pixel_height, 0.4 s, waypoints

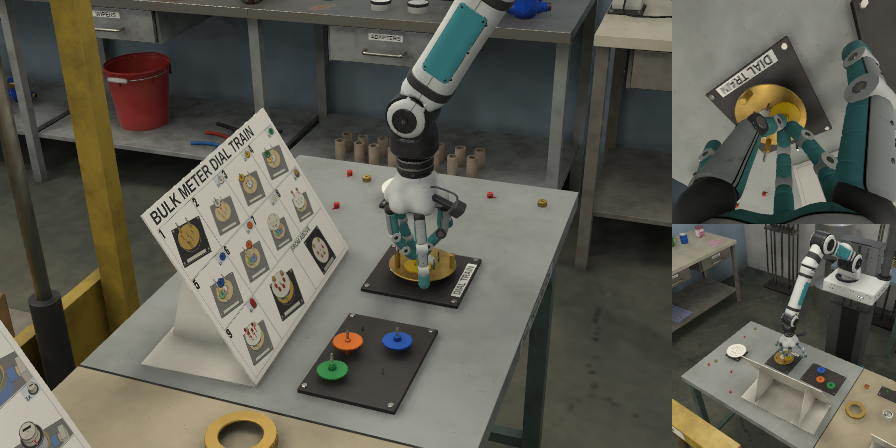R 109 781 1356, 4 100 4, -95 3 30, 3, tips 0 -8 147, 94 -31 142, 6 8 147, -7 9 147, -94 -31 143. Base. Camera 852, -2 47 88, 100 4 0

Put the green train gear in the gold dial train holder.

R418238091500500500512t500493500i508497494m503505500r497505500l491497494
